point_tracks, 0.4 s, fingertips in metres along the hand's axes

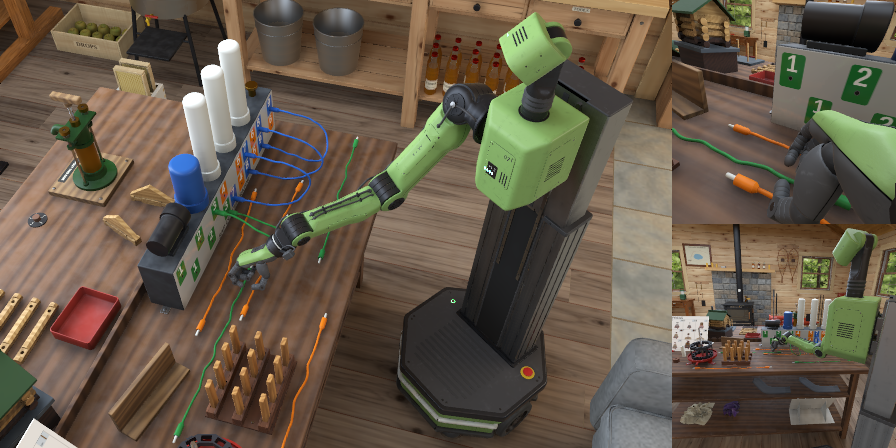R -239 175 1819, -17 90 39, -98 -20 3, 9, tips 18 29 106, 18 64 108, 6 43 74, -10 41 66. Base. Camera 2345, 0 -65 -76
0: (251.8, 248.4, 1.772)
1: (251.6, 289.1, 1.819)
2: (240.9, 286.9, 1.820)
3 thumb: (0.018, 0.029, 0.106)
4 index: (0.018, 0.064, 0.108)
5 middle: (0.006, 0.043, 0.074)
6 ring: (-0.010, 0.041, 0.066)
base: (0.000, 0.000, 0.000)

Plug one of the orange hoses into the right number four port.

0: (251.1, 252.0, 1.775)
1: (251.6, 292.7, 1.821)
2: (241.0, 290.6, 1.822)
3 thumb: (0.017, 0.029, 0.106)
6 ring: (-0.010, 0.041, 0.065)
